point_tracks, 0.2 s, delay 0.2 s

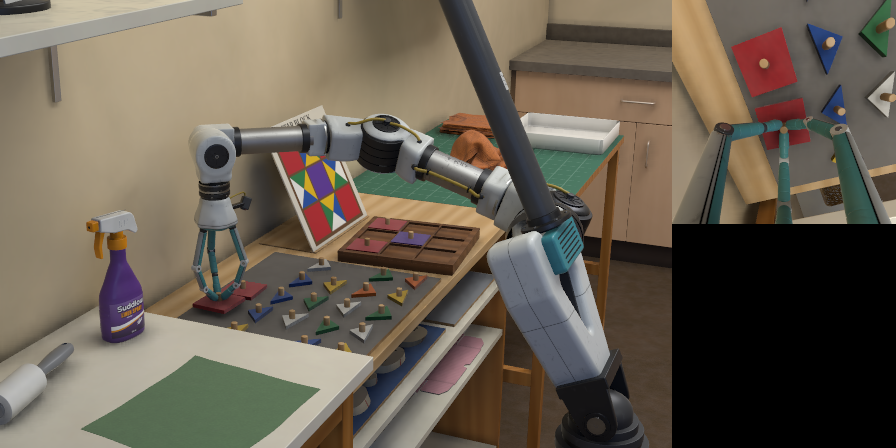R -231 139 2076, 0 95 32, 33 30 -89, 7, tips 0 -10 198, 8 5 198, -9 5 198. Base. Camera 1590, 0 -95 -32
0: (215.5, 235.9, 2.037)
1: (216.5, 290.7, 2.088)
2: (219.6, 295.7, 2.064)
3: (0.000, -0.010, 0.198)
4: (0.008, 0.005, 0.198)
5: (-0.009, 0.005, 0.198)
base: (0.000, 0.000, 0.000)

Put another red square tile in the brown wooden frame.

0: (225.9, 212.1, 2.039)
1: (227.0, 268.1, 2.087)
2: (229.4, 271.5, 2.069)
3: (0.000, 0.001, 0.194)
4: (-0.007, -0.004, 0.192)
5: (0.006, -0.003, 0.192)
